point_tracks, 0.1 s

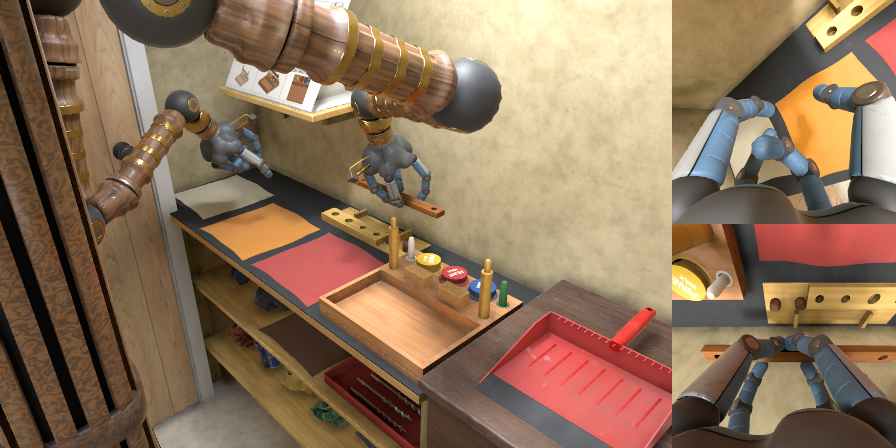R 157 -62 1386, 30 74 60, 7 -64 76, 44, tips 0 -9 178, 11 2 179, -1 54 181, -52 1 181. L -239 -159 1565, 48 45 76, 74 27 -62, 77, tips 0 67 179, 32 0 179, 0 -30 179, 26 0 114. Base. Camera 1531, -5 -89 -46
0: (386.5, 159.0, 1.313)
1: (398.4, 206.0, 1.361)
2: (397.9, 190.4, 1.410)
3: (0.000, -0.009, 0.178)
4: (0.011, 0.002, 0.179)
5: (-0.001, 0.054, 0.181)
6: (-0.052, 0.001, 0.181)
10: (223.2, 143.0, 1.474)
11: (261.4, 170.3, 1.535)
12: (239.3, 163.2, 1.595)
13: (0.000, 0.067, 0.179)
14: (0.032, 0.000, 0.179)
15: (0.000, -0.030, 0.179)
16: (0.026, 0.000, 0.114)
base: (0.000, 0.000, 0.000)

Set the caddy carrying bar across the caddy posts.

0: (393.3, 155.7, 1.280)
1: (404.6, 202.5, 1.332)
2: (404.0, 190.4, 1.370)
3: (0.000, -0.005, 0.176)
4: (0.004, 0.000, 0.175)
5: (0.002, 0.051, 0.181)
6: (-0.049, -0.002, 0.181)
10: (223.3, 143.1, 1.475)
11: (261.4, 170.3, 1.535)
12: (239.2, 163.2, 1.596)
